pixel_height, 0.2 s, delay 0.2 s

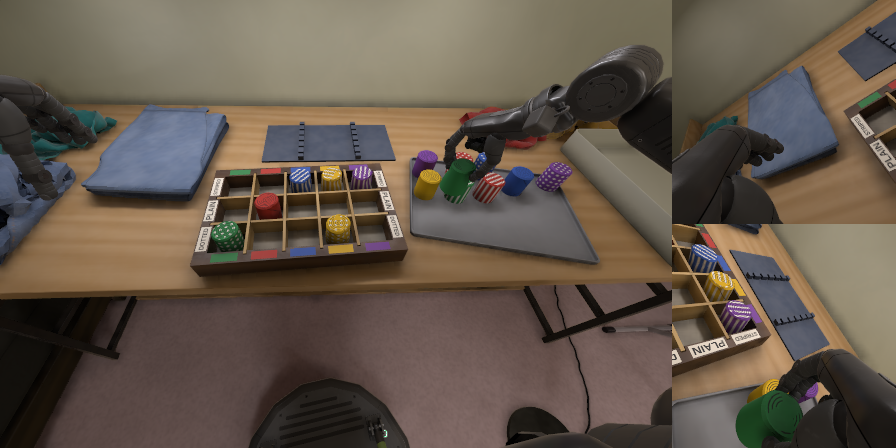R 266 322 395, 0 100 0, -59 0 81, 36, tips 15 22 124, 24 72 125, 7 73 125, -10 41 62, -21 40 56. L -361 230 279, 0 100 0, 19 0 -98, 96, tips 15 12 123, 21 -106 124, 4 -106 125, -13 -107 122, -28 -104 102. Base. Head -11 43. Camera 467, 2 79 61, 100 -3 0

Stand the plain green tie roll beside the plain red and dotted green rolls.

R410169144500493500498t500501500i500500500m500500500r500500500l500500500 L066159237500500500500 B500500500
